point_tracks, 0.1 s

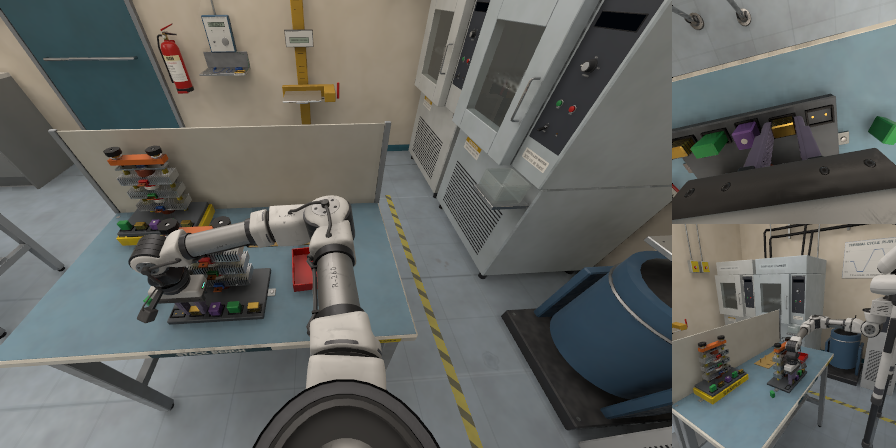R -370 224 650, -1 73 69, -100 4 -6, 30. Base. Camera 645, 0 -72 -69
0: (175.0, 282.4, 0.567)
1: (204.4, 307.3, 0.651)
2: (185.1, 308.3, 0.648)
base: (0.000, 0.000, 0.000)

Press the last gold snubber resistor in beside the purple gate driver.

0: (174.7, 282.4, 0.566)
1: (207.0, 307.2, 0.650)
2: (182.1, 308.6, 0.647)
